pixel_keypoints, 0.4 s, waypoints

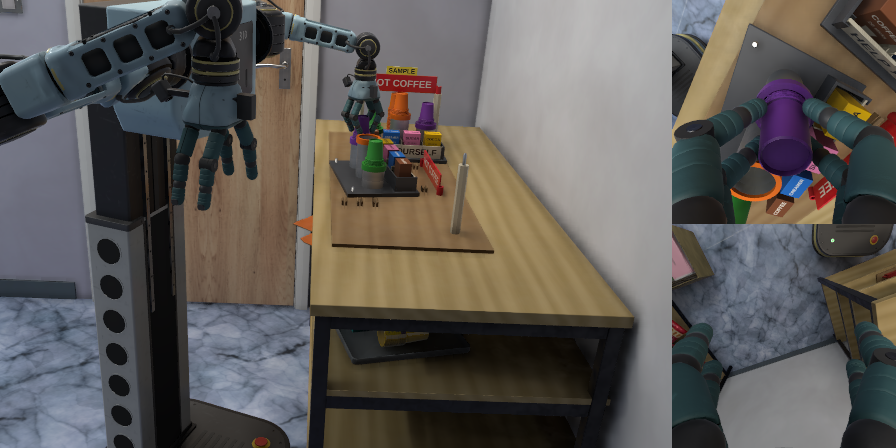R -158 -56 917, -6 92 39, 35 -34 87, 112, tips 19 -66 131, 19 66 131, -19 66 131, -19 -66 131. L 72 -267 1910, -5 92 38, 81 -19 55, 28, tips 19 23 130, 19 -21 131, -19 -21 130, -19 22 131. Base. Camera 619, 6 -92 -39

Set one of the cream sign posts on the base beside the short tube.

R380302500t500500500i500500500m500500500r500500500 L528289500534352501517355498t499504501i500494501m500494501r500506500 B500500500
